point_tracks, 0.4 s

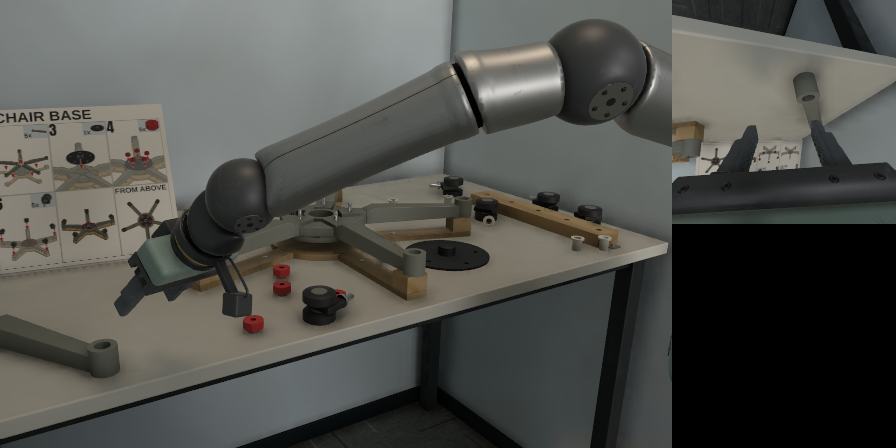R -230 90 801, -60 53 59, -61 16 -77, 60. Camera 427, 1 -95 -30
0: (194.7, 246.2, 0.730)
1: (174.3, 288.3, 0.832)
2: (119.9, 304.7, 0.770)

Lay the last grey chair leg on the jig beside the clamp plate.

0: (180.0, 262.2, 0.718)
1: (140.0, 291.3, 0.813)
2: (91.9, 316.1, 0.743)
